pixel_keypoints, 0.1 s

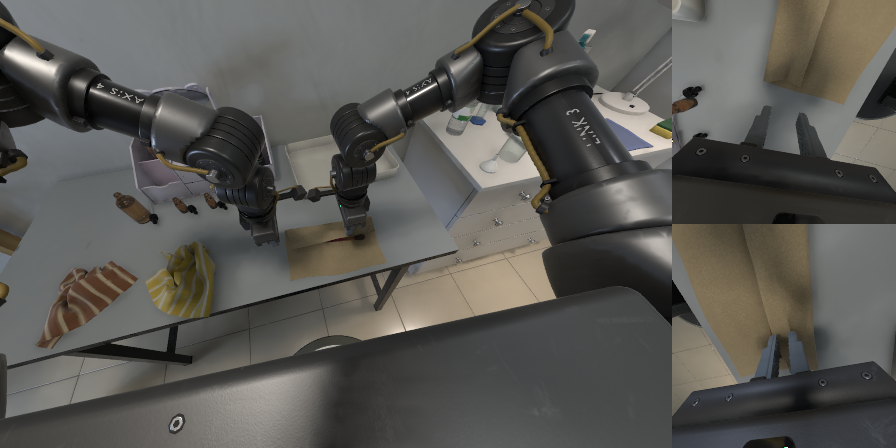R 33 9 618, -1 56 83, -24 -80 55, 14. L -156 26 558, -4 43 90, 24 88 -41, 36. Base. Head -11 55. Camera 558, 0 -57 -82

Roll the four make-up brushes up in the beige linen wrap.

R518456490517509486512490496 L428477517441531506439498514 B500500500
